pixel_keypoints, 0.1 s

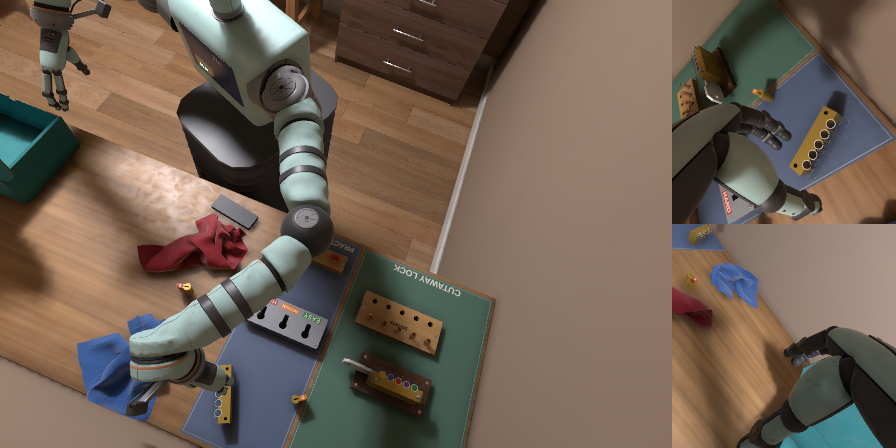R -526 -273 822, -12 45 88, -19 87 -47, 81, tips 13 -10 103, 18 89 104, 3 90 105. L -249 289 757, -45 34 83, -87 -36 -33, 58, tips 13 -4 105, 20 -74 105, 5 -75 106. Base. Camera 975, 12 -45 -89

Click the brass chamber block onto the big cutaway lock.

R209220500 L386728511349734502392739509t500500500i500500500m500500500 B500500500
